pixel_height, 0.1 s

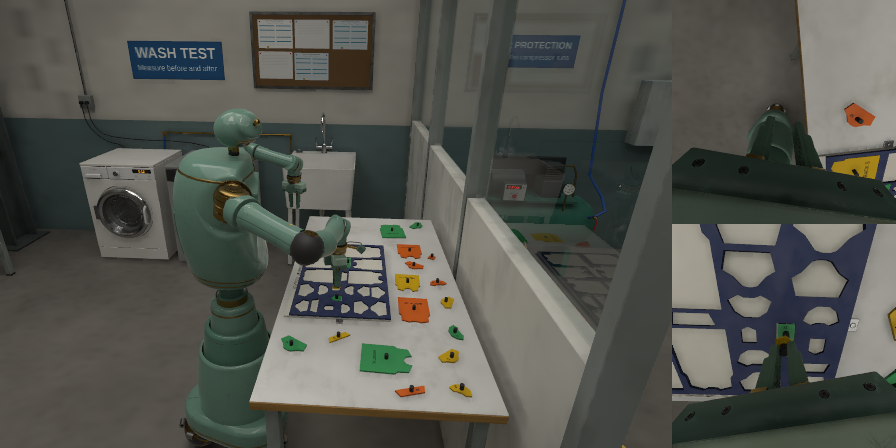R 9 756 1269, -1 100 -1, 20 -1 -98, 11. L -197 702 1909, 0 100 1, 90 1 -43, 26. Base. Camera 827, 0 39 92, 100 -1 0

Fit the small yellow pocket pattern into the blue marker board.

R335278055501486499489 L294204125500500500500 B500500500
